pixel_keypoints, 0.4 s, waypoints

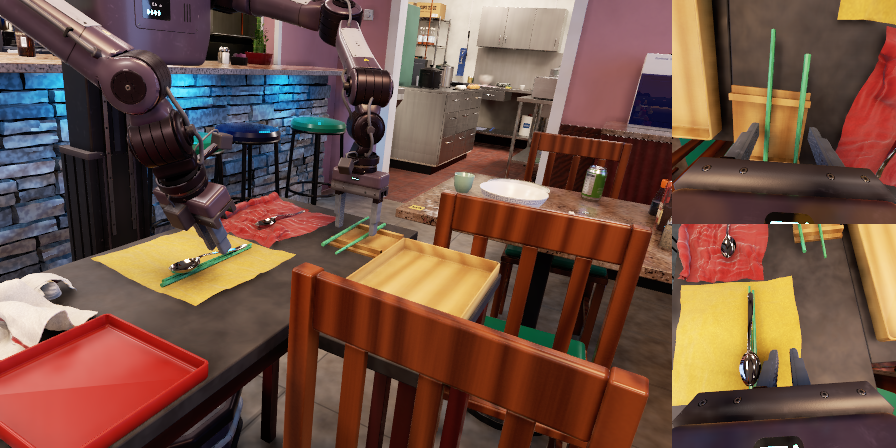R -192 31 788, 19 70 69, 86 23 -46, 16. L 42 3 1038, -8 94 33, -87 -23 44, 70. Base. Camera 379, 8 -94 -33

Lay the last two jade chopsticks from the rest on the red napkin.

R351446499373523500390531500 L524428504501501504537517505 B500500500
